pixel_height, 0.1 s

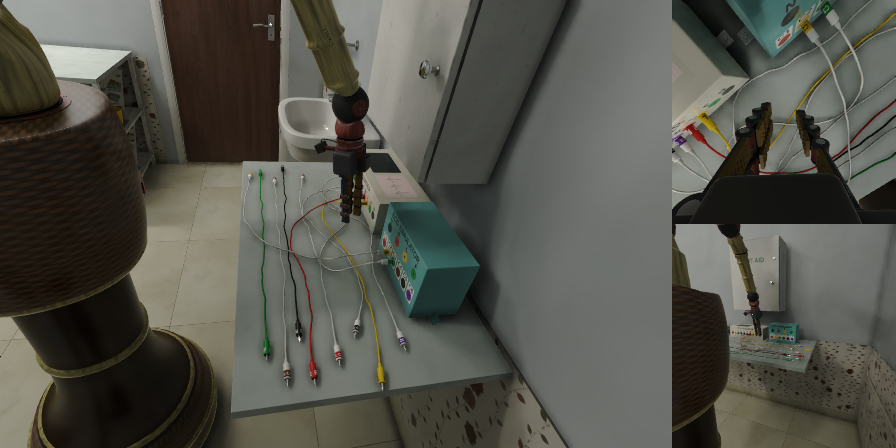R 93 507 739, 13 99 -6, -44 1 -90, 34. Base. Camera 604, 7 60 80, 99 -11 0

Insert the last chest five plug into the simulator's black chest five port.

R351228093499537501500 B500500500
